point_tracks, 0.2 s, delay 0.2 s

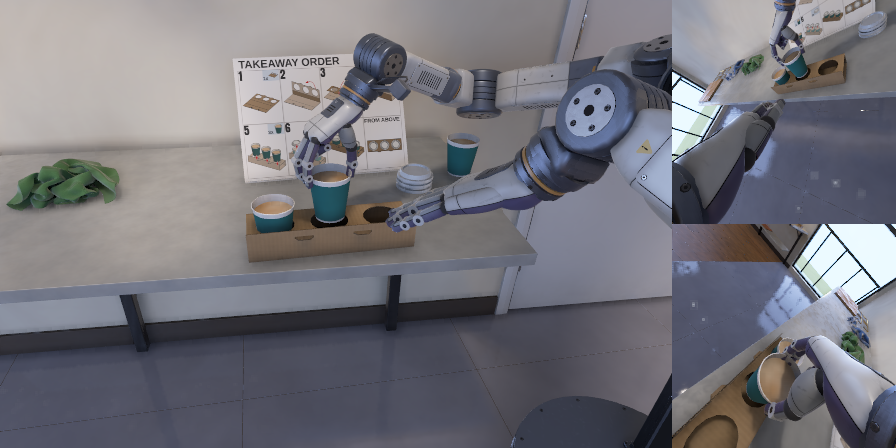R -13 -90 860, 0 85 52, -91 22 -36, 69, tips 15 4 125, 24 89 125, 6 88 125, -10 43 56, -22 41 51. L 165 36 562, 0 85 53, 76 34 -55, 31, tips 56 -104 75, 27 -144 96, 5 -156 100, -18 -144 98, -40 -123 85. Base. Camera 1279, 0 -85 -52
0: (327.6, 110.6, 0.797)
1: (349.6, 169.9, 0.876)
2: (305.4, 178.7, 0.844)
3: (0.015, 0.004, 0.125)
4: (0.024, 0.089, 0.125)
5: (0.006, 0.088, 0.125)
6: (-0.010, 0.043, 0.056)
7: (-0.022, 0.041, 0.051)
10: (489.5, 161.6, 0.499)
11: (492.0, 261.5, 0.548)
12: (452.9, 245.4, 0.576)
13: (0.056, -0.104, 0.075)
14: (0.027, -0.144, 0.096)
15: (0.005, -0.156, 0.100)
16: (-0.018, -0.144, 0.098)
17: (-0.040, -0.123, 0.085)
base: (0.000, 0.000, 0.000)

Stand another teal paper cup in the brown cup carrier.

0: (327.7, 130.5, 0.816)
1: (345.8, 187.6, 0.892)
2: (309.7, 195.3, 0.865)
3: (0.016, 0.018, 0.125)
4: (0.023, 0.081, 0.126)
5: (0.006, 0.080, 0.124)
6: (-0.010, 0.044, 0.055)
10: (489.9, 161.7, 0.499)
11: (492.1, 261.5, 0.548)
12: (453.4, 245.6, 0.576)
13: (0.055, -0.104, 0.075)
